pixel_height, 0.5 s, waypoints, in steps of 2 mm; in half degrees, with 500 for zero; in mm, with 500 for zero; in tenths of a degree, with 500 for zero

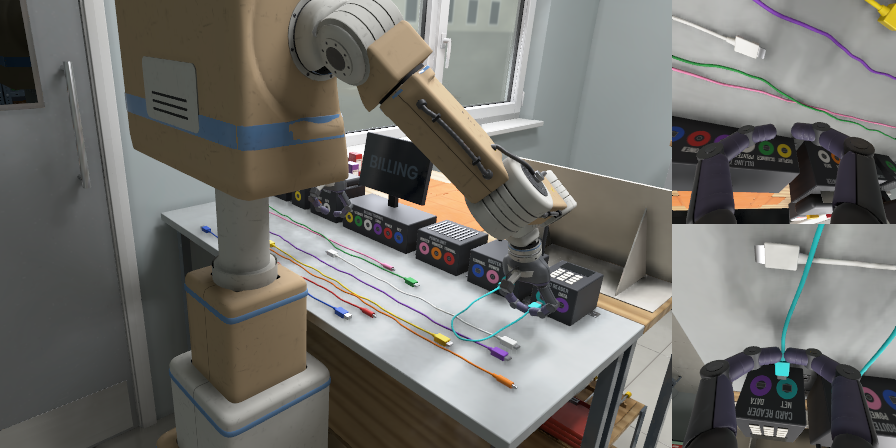R 406 539 916, 25 96 14, -68 7 73, 1, tips 0 -10 130, 0 8 131. L -1 488 1331, 6 96 29, -90 -7 43, 15, tips 0 16 130, 0 -16 130. Base. Camera 1373, 1 36 93, 100 -2 0

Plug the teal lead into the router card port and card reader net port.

R527310417500504499499t500502499i500496498 L330214443500501500501t500500500i500500500 B500500500
